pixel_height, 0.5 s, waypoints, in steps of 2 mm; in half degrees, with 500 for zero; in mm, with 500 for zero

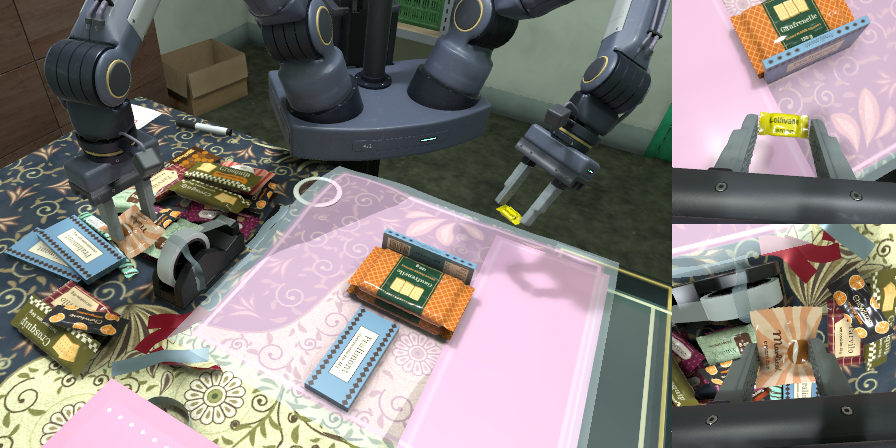R -268 488 541, 0 100 0, -59 0 -81, 44. L 310 499 616, -46 85 -25, -48 0 88, 45. Camera 1360, 3 66 75, 100 -5 0

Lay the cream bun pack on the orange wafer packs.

R217224436500479499499 L515207431500500500497
